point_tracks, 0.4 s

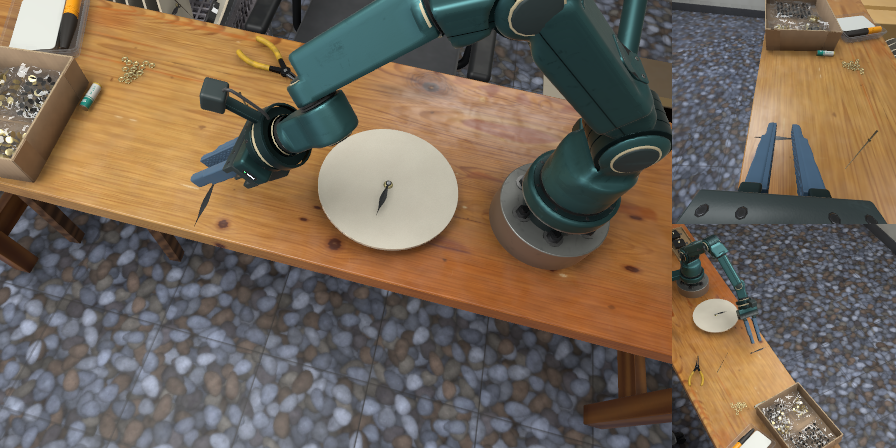R -170 -71 598, -70 13 70, 29 -85 44, 20. Camera 1293, 4 -46 -89
0: (258.5, 146.1, 0.514)
1: (198.5, 180.9, 0.590)
2: (211.2, 156.5, 0.607)

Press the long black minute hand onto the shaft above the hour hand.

0: (245.0, 163.6, 0.546)
1: (189.4, 194.1, 0.621)
2: (202.0, 170.6, 0.639)
